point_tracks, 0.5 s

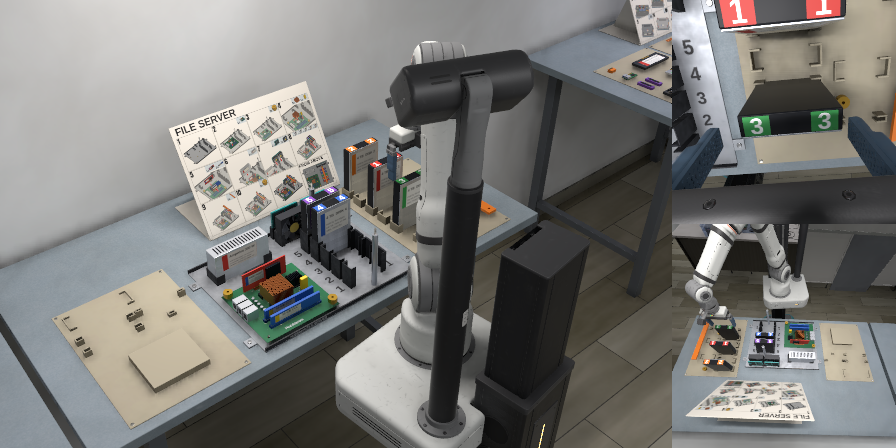R 185 -142 1927, 1 81 59, 79 -37 49, 110. Base. Camera 1208, -1 -80 -59
0: (411.9, 123.2, 1.856)
1: (389.7, 174.7, 1.895)
2: (428.5, 157.2, 1.959)
base: (0.000, 0.000, 0.000)

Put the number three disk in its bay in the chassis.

0: (413.8, 124.1, 1.860)
1: (391.8, 175.5, 1.900)
2: (430.4, 157.9, 1.964)
